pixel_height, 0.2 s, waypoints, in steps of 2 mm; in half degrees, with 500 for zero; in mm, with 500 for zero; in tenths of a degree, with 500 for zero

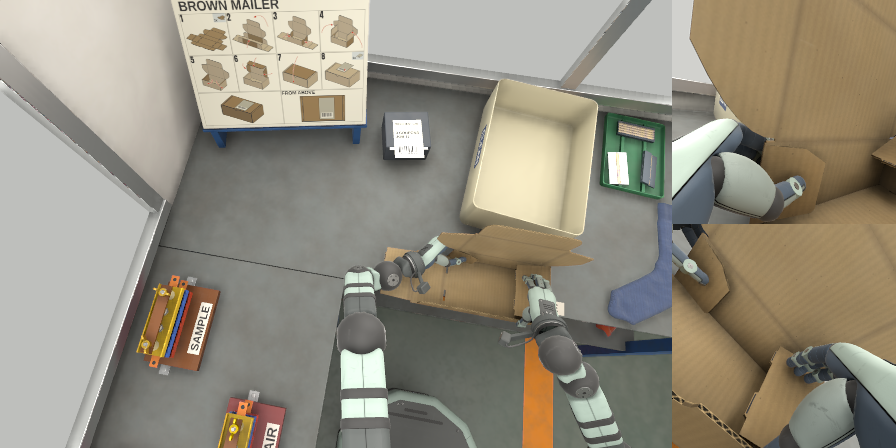R 429 940 139, 5 99 15, 25 -16 96, 81, tips 13 -14 101, 17 94 102, 3 95 103, -11 95 99. L 310 965 252, 92 36 -17, -29 31 -91, 2, tips 14 -34 102, 18 -51 106, 3 -47 105, -10 -44 101. Base. Camera 1827, 0 94 33, 100 0 0

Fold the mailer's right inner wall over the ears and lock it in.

R519301438502493499500t501502501i500500500m500499501r501499501 L462257428499501501498t495489495i499513496m500506497r500500500 B500500500
